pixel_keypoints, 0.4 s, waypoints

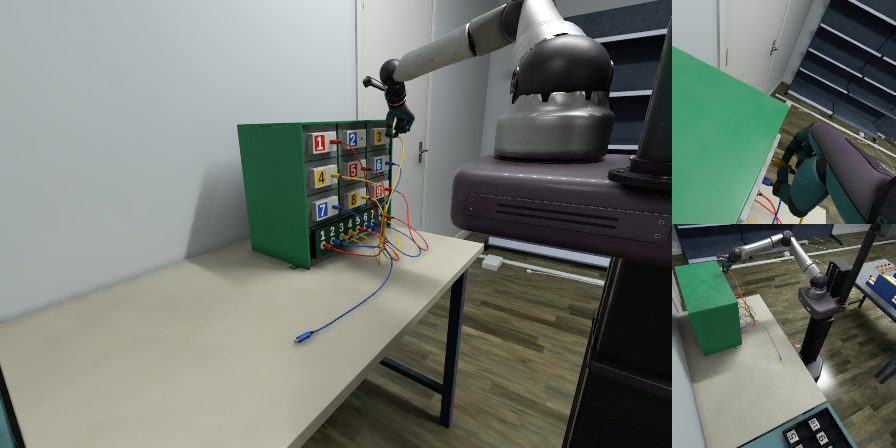R 196 -297 1120, -14 87 47, 63 -29 72, 0, tips 18 35 106, 19 56 108, 7 45 63, -10 43 56, -22 42 51. Base. Camera 418, -3 -95 -31

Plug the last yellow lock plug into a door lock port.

R560318506550372509552371502t504523486i505479485m500500500r500500500l501499501 B500500500
